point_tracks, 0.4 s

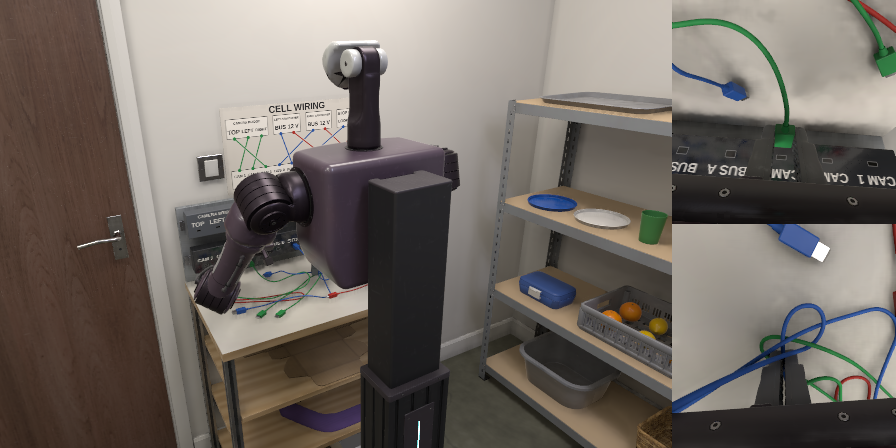R -75 163 1654, -8 94 34, 25 35 -90, 2. L -287 130 1616, -27 57 78, -88 19 -44, 17. Base. Camera 792, -2 -93 -36
0: (315.8, 237.9, 1.612)
1: (312.8, 268.5, 1.664)
2: (314.1, 271.3, 1.644)
10: (255.1, 242.2, 1.522)
11: (245.1, 262.6, 1.608)
12: (255.4, 260.2, 1.624)
base: (0.000, 0.000, 0.000)

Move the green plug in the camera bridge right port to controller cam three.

0: (315.9, 237.8, 1.612)
1: (313.0, 268.5, 1.663)
2: (314.1, 271.1, 1.644)
10: (252.4, 241.2, 1.550)
11: (245.1, 260.7, 1.639)
12: (250.7, 259.4, 1.648)
